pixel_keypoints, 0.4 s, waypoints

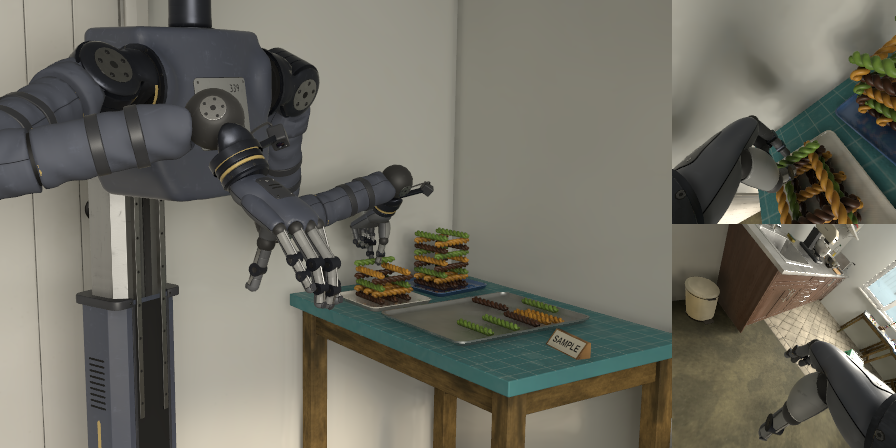R -51 75 1122, 0 99 16, 82 10 -56, 96, tips 15 -12 123, 21 106 124, 4 106 125, -13 107 122, -28 104 102. L 91 81 2249, 0 99 16, 53 14 -83, 6, tips 16 -32 124, 16 -61 126, 7 -45 62, -10 -43 56, -22 -42 51. Base. Camera 541, 0 -99 -16

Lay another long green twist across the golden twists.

R455443500 L542457493545535491537531494t500502500i499496500m500500502r500501502l501501500 B500500500
